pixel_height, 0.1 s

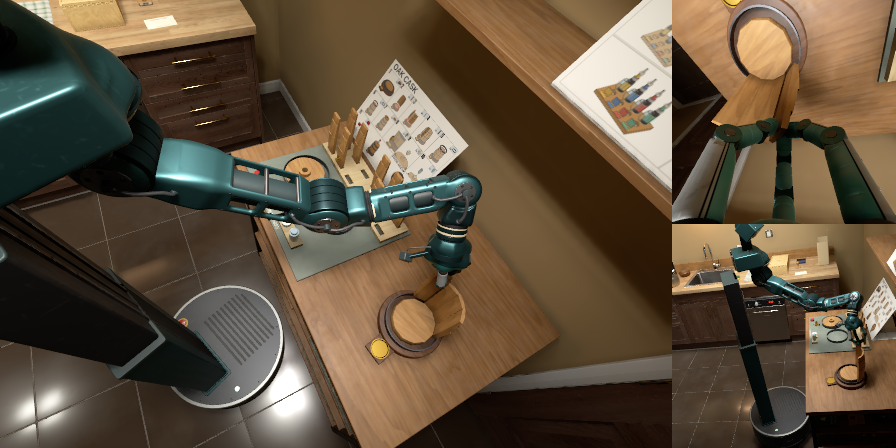R 348 697 278, 33 94 -10, 38 -4 92, 4, tips 0 -16 152, 7 4 148, -6 4 148. Base. Camera 925, 10 86 49, 99 -12 0

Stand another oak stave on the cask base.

R443274222500500500498t500533477i493482491m504483492 B500500500
